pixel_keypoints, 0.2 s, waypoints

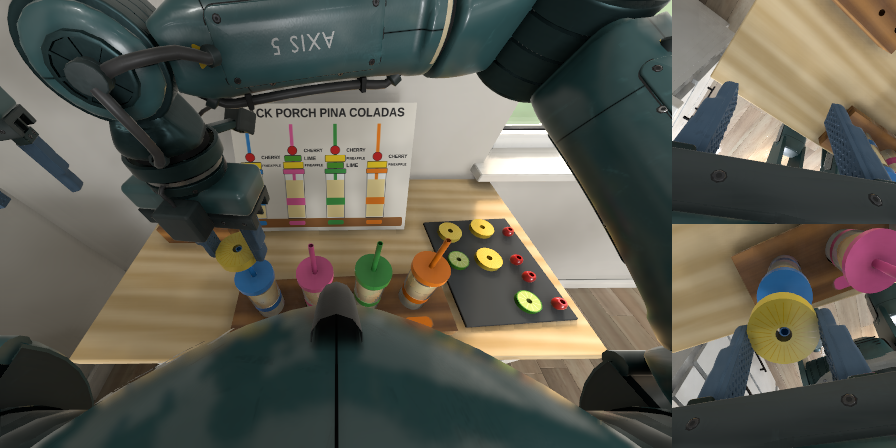R -130 32 294, 0 64 77, 100 7 -7, 51. L -412 -47 305, 0 65 76, 91 -32 27, 71. Base. Head 0 50. Camera 472, 0 -64 -77

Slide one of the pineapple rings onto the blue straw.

R379484680392561627434567630 L106303495 B501500500
